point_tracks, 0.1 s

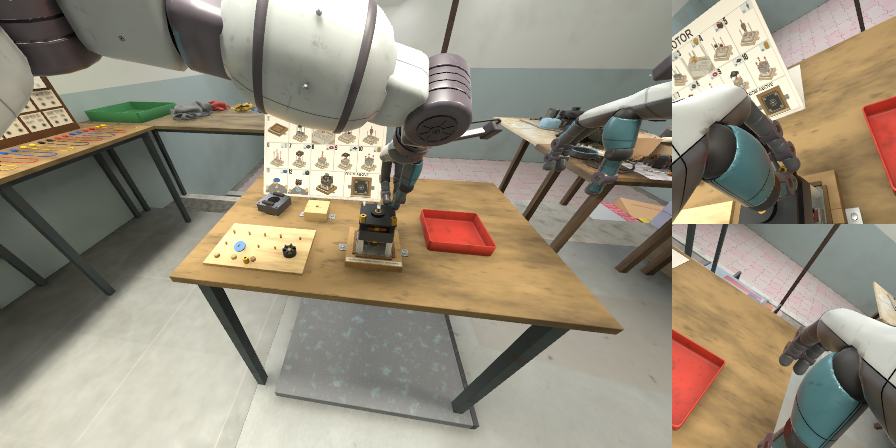R 489 -104 459, 0 79 61, 13 -60 79, 90, tips 22 3 153, 34 113 155, 9 113 154. L 136 -56 525, 0 79 61, 16 61 -78, 0, tips 22 -47 152, 34 -66 155, 9 -68 154. Base. Head 4 38. Camera 419, 0 -79 -61
0: (618.3, 107.4, 0.386)
1: (594.4, 184.8, 0.416)
2: (556.0, 161.9, 0.503)
3: (0.022, 0.003, 0.153)
4: (0.034, 0.113, 0.155)
5: (0.009, 0.113, 0.154)
10: (402.2, 148.0, 0.451)
11: (394.4, 201.2, 0.517)
12: (391.4, 196.8, 0.533)
13: (0.022, -0.047, 0.152)
14: (0.034, -0.066, 0.155)
15: (0.009, -0.068, 0.154)
base: (0.000, 0.000, 0.000)
head: (0.075, 0.661)

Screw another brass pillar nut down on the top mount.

0: (617.3, 106.7, 0.386)
1: (593.8, 184.3, 0.416)
2: (555.2, 161.4, 0.502)
4: (0.034, 0.114, 0.155)
10: (399.5, 148.0, 0.452)
11: (390.6, 201.1, 0.518)
12: (391.5, 196.8, 0.533)
13: (0.022, -0.053, 0.151)
14: (0.033, -0.062, 0.153)
15: (0.009, -0.064, 0.153)
